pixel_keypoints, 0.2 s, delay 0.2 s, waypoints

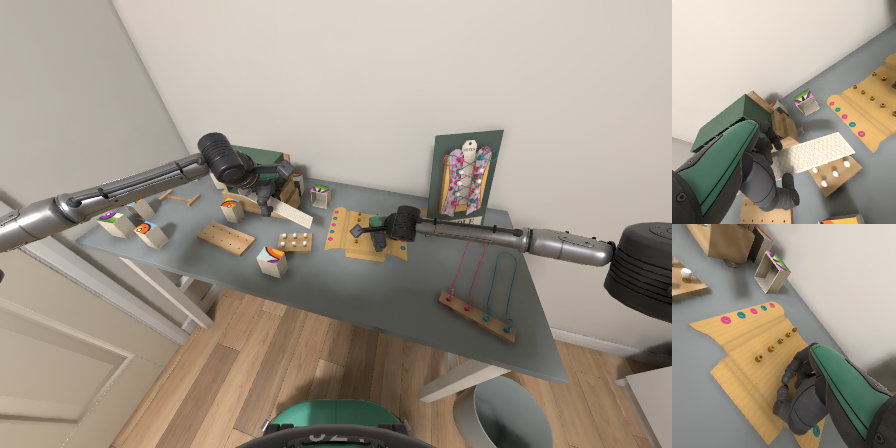R 119 61 685, 1 69 73, -15 -72 68, 0, tips 18 35 106, 19 55 107, 6 44 66, -10 42 58, -22 41 53. L -161 -48 582, 0 69 72, -12 72 -69, 23, tips 16 -21 106, 17 -73 108, 6 -45 63, -10 -43 55, -22 -42 50. Base. Head 0 41. Camera 539, 0 -69 -72

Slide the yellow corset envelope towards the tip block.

R544502455540548460538539461t500502499i501496499m500500500r500500500l500499501 L427410499436476508439466491t500494498i500508498m500500500r500500500l501501501 B500500500 E498496
